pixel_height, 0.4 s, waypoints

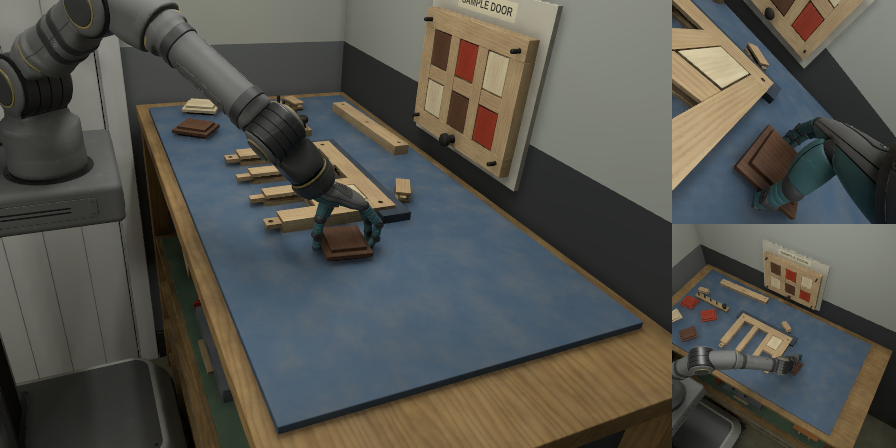R 40 456 750, 2 100 1, 97 -2 25, 70, tips 13 -3 104, 18 79 105, 4 80 105. Base. Camera 482, 3 49 87, 100 -6 0

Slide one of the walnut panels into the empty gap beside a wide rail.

R343240025500500500483t501517501i500489501m500494500 B500500500
